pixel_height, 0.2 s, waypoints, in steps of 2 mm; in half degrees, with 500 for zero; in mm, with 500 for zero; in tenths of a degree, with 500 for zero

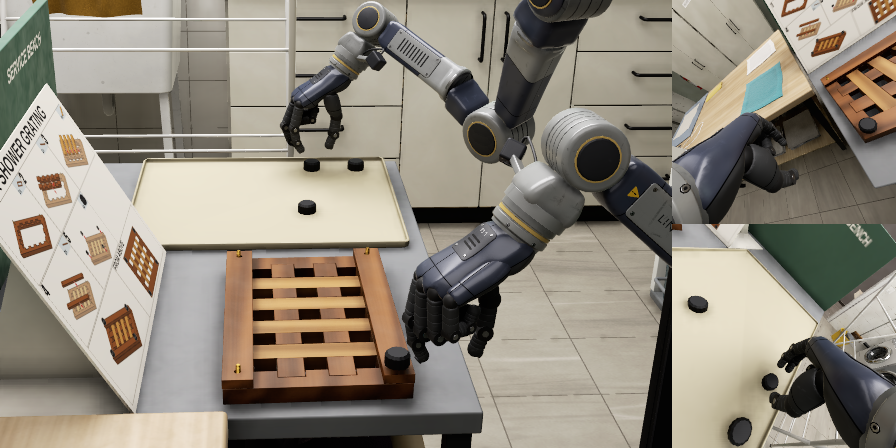R -28 612 1733, 0 100 0, -97 0 -25, 39, tips 15 20 124, 24 73 126, 6 74 125, -10 40 66, -22 39 60. L 122 522 879, 0 100 0, 98 0 22, 25, tips 14 -19 125, 15 -75 126, 7 -44 74, -10 -40 66, -21 -39 60. Base. Camera 1545, 1 41 91, 100 -2 0

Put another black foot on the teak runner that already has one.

R313143466500500500499t500500500i500500500m500500500r500500500l500500500 L448345511500500500499t500499500i500500500m500500500r500500500l501500500
